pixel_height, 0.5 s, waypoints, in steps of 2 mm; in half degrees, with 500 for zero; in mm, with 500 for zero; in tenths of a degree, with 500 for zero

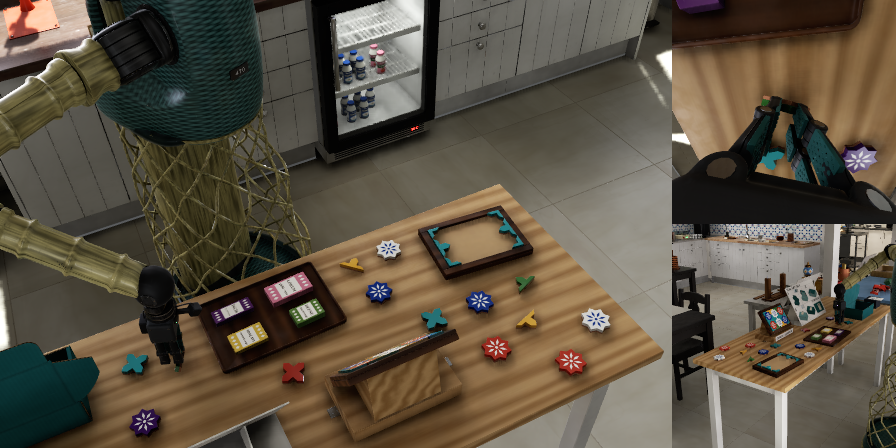R -456 1307 935, -6 100 -1, 8 0 -100, 19. Base. Camera 2134, -4 70 71, 100 6 0

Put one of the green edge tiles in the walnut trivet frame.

R176349416501515541490 B500500500
